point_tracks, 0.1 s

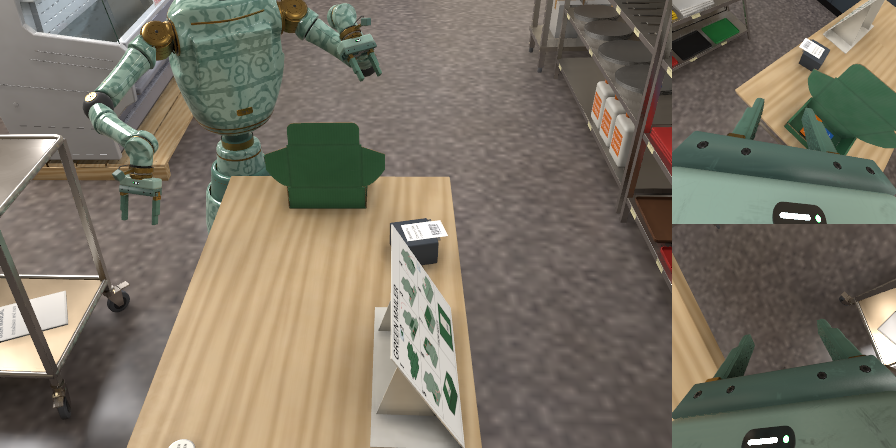R -570 -17 1935, -9 98 20, -96 -14 26, 89. L 104 -464 2063, 41 90 -15, -86 33 -40, 54. Base. Camera 1176, -4 -81 -58
0: (140.0, 176.4, 1.911)
1: (155.3, 219.9, 1.921)
2: (122.5, 214.7, 1.950)
10: (352.5, 40.0, 2.080)
11: (358.6, 76.1, 2.048)
12: (378.6, 70.4, 2.077)
base: (0.000, 0.000, 0.000)

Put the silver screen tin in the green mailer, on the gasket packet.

0: (140.0, 176.5, 1.911)
1: (155.4, 220.0, 1.921)
2: (122.5, 214.8, 1.949)
10: (352.6, 40.1, 2.080)
11: (358.7, 76.2, 2.048)
12: (378.7, 70.5, 2.077)
base: (0.004, -0.054, 0.095)
